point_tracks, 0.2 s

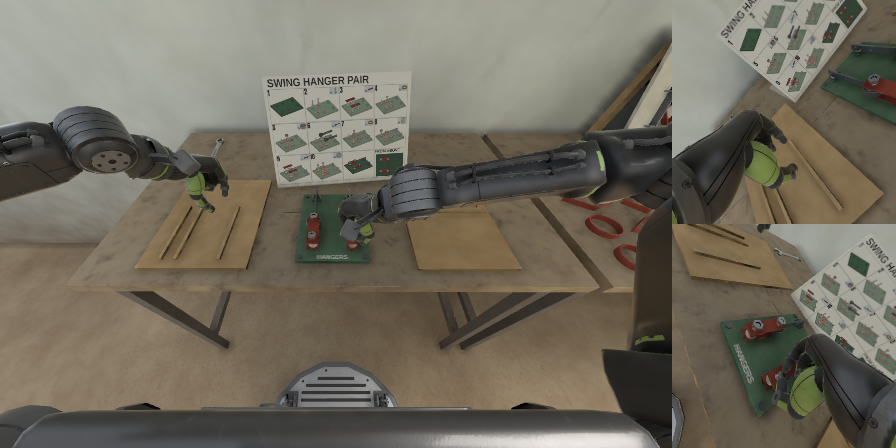R 41 26 521, 1 64 77, -58 -62 53, 5, tips 18 32 106, 18 60 108, 7 44 65, -10 42 57, -22 41 52. L -267 -56 504, 0 64 76, -26 74 -62, 22, tips 15 -21 124, 15 -72 125, 7 -44 74, -10 -40 66, -21 -39 59. Base. Head 0 50. Camera 463, 0 -64 -77
0: (355.7, 196.2, 0.429)
1: (356.1, 237.6, 0.514)
2: (349.4, 230.7, 0.527)
3: (0.018, 0.032, 0.106)
4: (0.018, 0.060, 0.108)
5: (0.007, 0.044, 0.065)
6: (-0.010, 0.042, 0.057)
7: (-0.022, 0.041, 0.052)
10: (190.1, 150.6, 0.412)
11: (210.8, 204.6, 0.491)
12: (221.7, 192.2, 0.517)
13: (0.015, -0.021, 0.124)
14: (0.015, -0.072, 0.125)
15: (0.007, -0.044, 0.074)
16: (-0.010, -0.040, 0.066)
17: (-0.021, -0.039, 0.059)
base: (0.000, 0.000, 0.000)
head: (-0.001, 0.871)

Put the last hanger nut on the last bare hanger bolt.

0: (355.6, 196.5, 0.429)
1: (355.1, 237.4, 0.516)
2: (350.3, 231.5, 0.527)
3: (0.018, 0.035, 0.105)
4: (0.019, 0.055, 0.105)
6: (-0.011, 0.043, 0.057)
7: (-0.021, 0.041, 0.053)
10: (190.1, 150.6, 0.412)
11: (210.9, 204.5, 0.491)
12: (221.7, 192.2, 0.516)
